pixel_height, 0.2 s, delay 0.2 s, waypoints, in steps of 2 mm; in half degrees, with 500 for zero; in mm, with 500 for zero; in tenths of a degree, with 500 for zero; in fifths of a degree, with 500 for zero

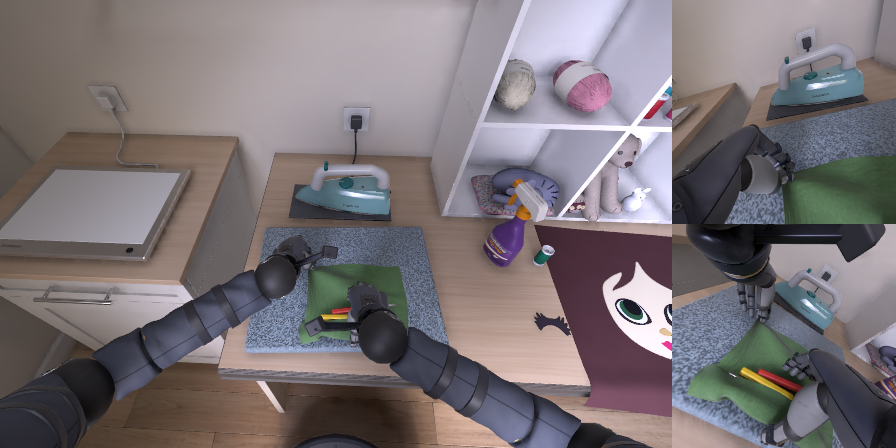R 38 660 286, -10 99 3, 3 -3 100, 85, tips 15 -4 124, 21 97 125, 4 97 125, -12 98 122, -28 98 106. L -61 655 422, 30 94 17, 28 9 -96, 0, tips 16 -40 125, 22 -52 126, 4 -48 125, -13 -47 122, -28 -49 109. Base. Head 0 50. Camera 1448, 0 77 64, 100 0 0

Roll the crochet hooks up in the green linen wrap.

R351319390500500500500t500502500i500500500m500500500r500501500l500500500 L310262397499500501500t501484494i498510496m501504498r500500500l500500500 B500500500 E500499
